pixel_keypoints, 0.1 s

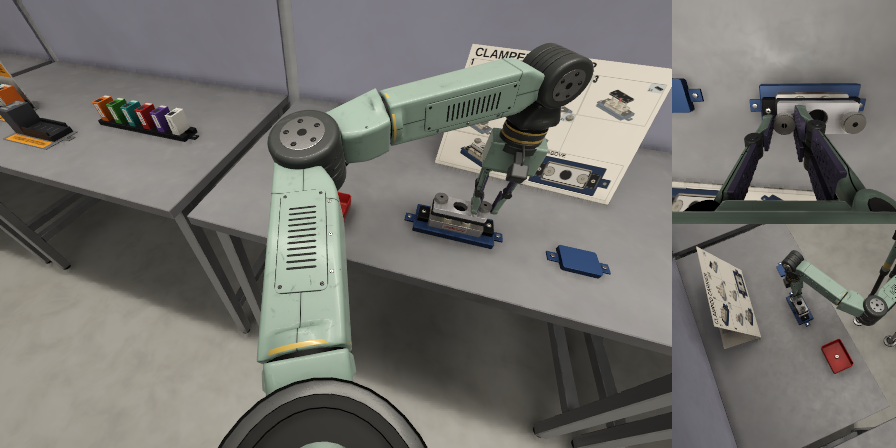R 306 -43 595, 0 68 73, -95 -24 22, 25. Camera 497, 0 -68 -73

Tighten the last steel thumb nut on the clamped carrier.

R673392500652471500644464500
